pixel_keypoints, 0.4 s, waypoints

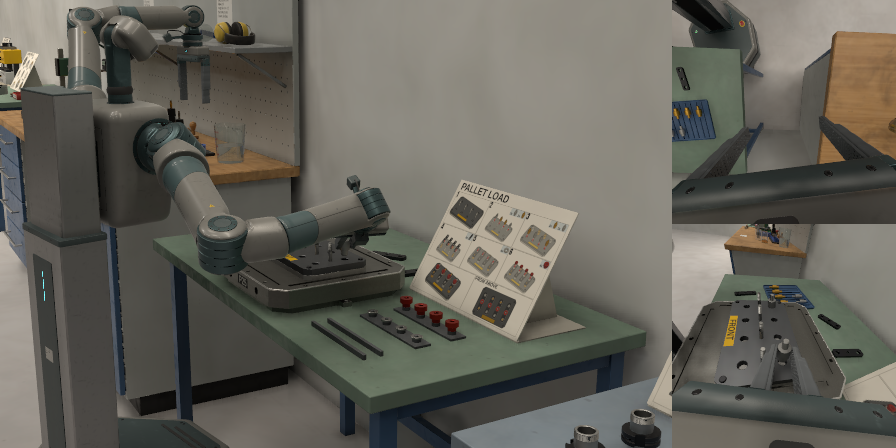R 23 46 2196, -20 32 93, 97 -6 23, 25. L -460 -410 2966, 0 97 24, -63 -18 75, 128. Base. Camera 703, 0 -97 -24

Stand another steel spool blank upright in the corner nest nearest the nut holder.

R519504502505529503512528500 L357255500347308500371314500 B500500500
